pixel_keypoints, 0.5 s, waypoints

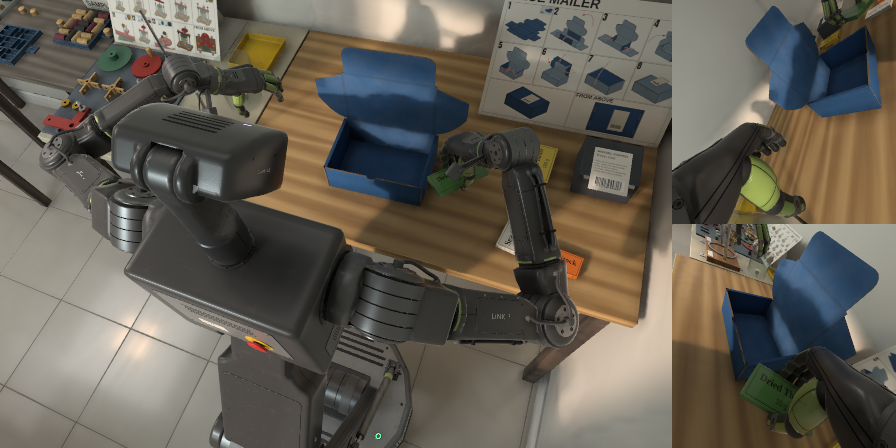R 257 -109 1016, 5 49 87, -42 -78 46, 48, tips 14 11 124, 21 75 125, 4 75 125, -12 75 122, -28 71 109. L -180 -291 1147, 21 27 94, -89 45 8, 76, tips 15 -1 124, 22 -92 125, 4 -93 125, -12 -93 122, -26 -91 109. Base. Camera 1866, -14 -48 -87

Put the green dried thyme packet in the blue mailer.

R570334551577398551557384536t501528495i500486497m500492498r500495499l500500500 L406280501410334500442308501t500500500m500500500r500500500l499497499 B500500500
